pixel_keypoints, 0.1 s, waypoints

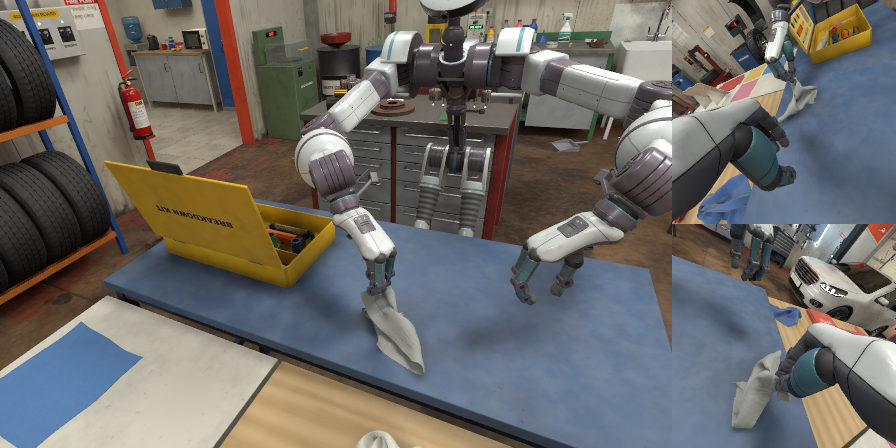R 86 127 840, 9 87 49, 48 39 -79, 0, tips 22 50 154, 31 66 155, 6 60 155. L 389 122 743, 6 85 53, 99 -10 4, 37, tips 21 -29 153, 30 -86 155, 6 -87 154. Base. Camera 668, -7 -86 -51

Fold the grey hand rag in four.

R541485489540555493546564486t501522492i499486495m501494497 L731510491717577517694583507t500499500i500501500m500501500 B500500500
